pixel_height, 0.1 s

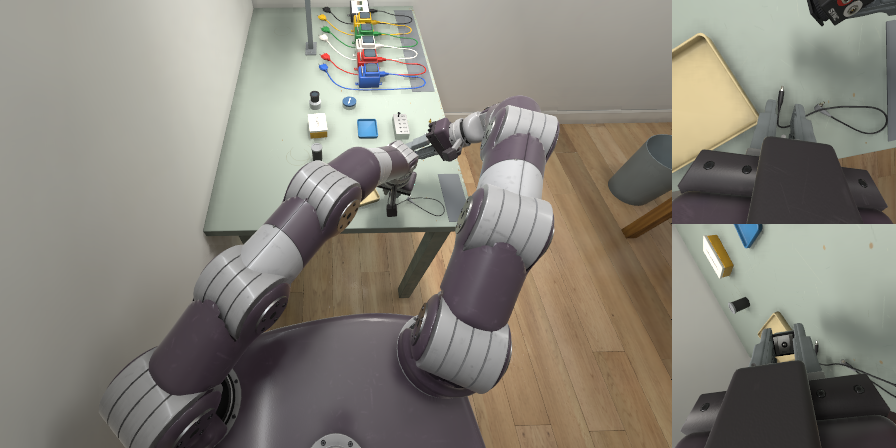R 209 643 621, -70 68 23, 65 73 -21, 25. L 155 700 529, 12 93 35, 94 1 -33, 20. Camera 740, 0 86 52, 100 0 0

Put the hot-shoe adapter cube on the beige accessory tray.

R410151097501498498490 L388192068500500500500
